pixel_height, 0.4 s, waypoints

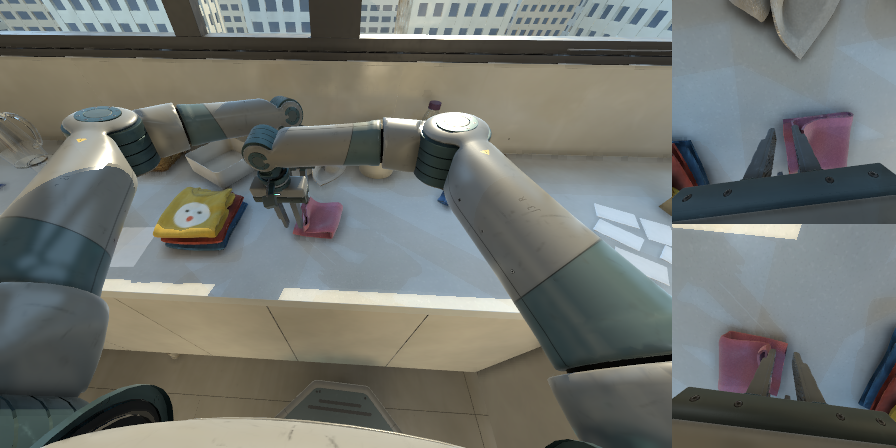R -125 485 445, 7 99 14, -99 6 9, 30. L -116 486 548, 4 99 -15, 99 -6 -8, 30. Base. Head 6 48. Camera 526, 0 74 67, 100 0 0

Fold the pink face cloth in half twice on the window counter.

R290212082501500506500 L298188082501500506500 B500500500
